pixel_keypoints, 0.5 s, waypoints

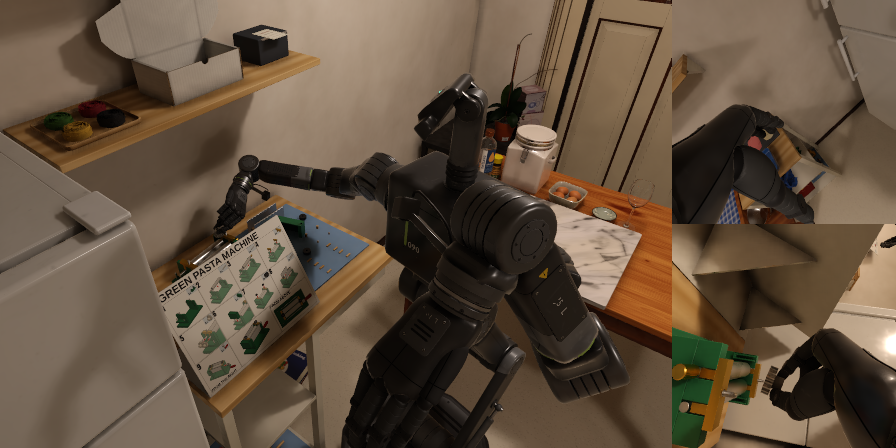R -358 14 1487, -70 71 -2, 45 42 -79, 4, tips 15 34 124, 16 60 125, 7 45 63, -10 43 56, -22 42 51. L 65 191 519, 2 80 61, 77 -40 50, 96, tips 15 12 123, 21 -106 124, 4 -106 125, -13 -107 122, -28 -104 102. Base. Camera 1090, -2 -79 -61

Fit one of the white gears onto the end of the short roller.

R378464445369523448371525453t501509497i501491497m500499500r500499500l501499500 L565655499 B500500500
